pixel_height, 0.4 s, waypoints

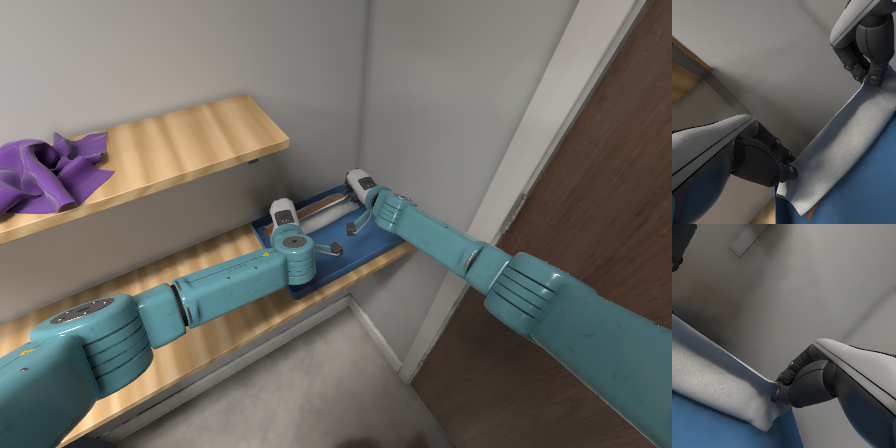R 38 537 595, -18 85 50, -29 -53 80, 0, tips 14 41 125, 19 53 126, 3 50 125. L -121 537 494, -18 85 49, 29 53 -80, 0, tips 15 -39 125, 22 -51 126, 7 -50 127. Base. Camera 613, 0 74 67, 100 0 0

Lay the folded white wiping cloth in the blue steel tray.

R354205052487500495500t504530486i499481491m502491495 L289234053488500496500t503471487i497519491m498512493 B500500500
